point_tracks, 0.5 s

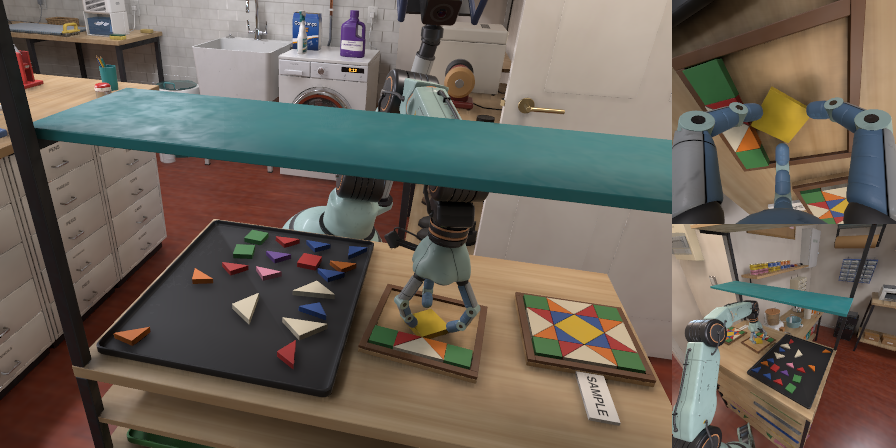R 157 155 830, -8 89 45, 90 -13 42, 57, tips 0 -35 141, 33 17 139, -34 17 140. Base. Camera 547, 4 -88 -47
0: (442.1, 254.1, 0.777)
1: (410.0, 321.0, 0.814)
2: (447.9, 311.4, 0.847)
3: (0.000, -0.035, 0.141)
4: (0.033, 0.017, 0.139)
5: (-0.034, 0.017, 0.140)
base: (0.000, 0.000, 0.000)

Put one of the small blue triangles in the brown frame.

0: (442.9, 250.0, 0.773)
1: (409.0, 317.8, 0.809)
2: (450.0, 307.6, 0.844)
3: (0.000, -0.040, 0.142)
4: (0.035, 0.019, 0.142)
5: (-0.035, 0.019, 0.142)
